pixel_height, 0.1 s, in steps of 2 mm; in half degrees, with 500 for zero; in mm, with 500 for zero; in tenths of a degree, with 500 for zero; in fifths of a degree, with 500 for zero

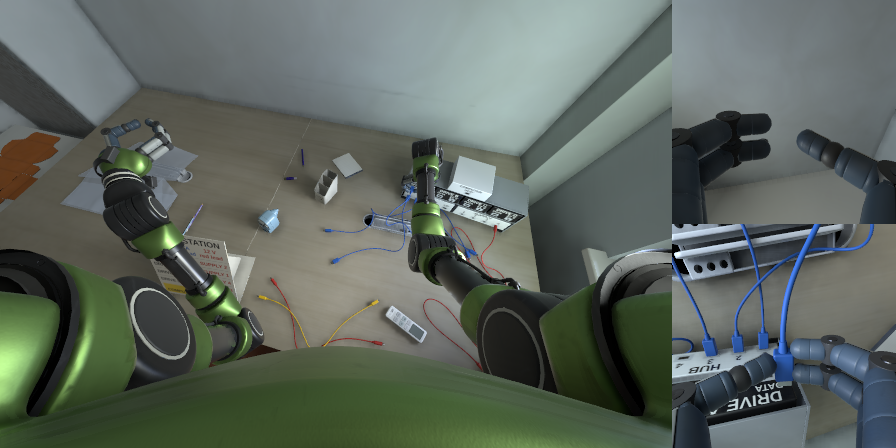R 311 759 559, -19 97 16, -93 -23 30, 11, tips 0 -14 129, 12 14 130, -12 13 131. L -433 342 444, 10 -13 99, -99 -11 8, 20, tips 0 19 130, 12 -18 131, -12 -18 130. Base. Head 0 62. Camera 1655, 0 88 47, 100 0 0

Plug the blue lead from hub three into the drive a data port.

R410195431500501498489t500506497i500494497m500494496 L145121656500500500501t500500500i500500500m500500500 B500500500 E500500
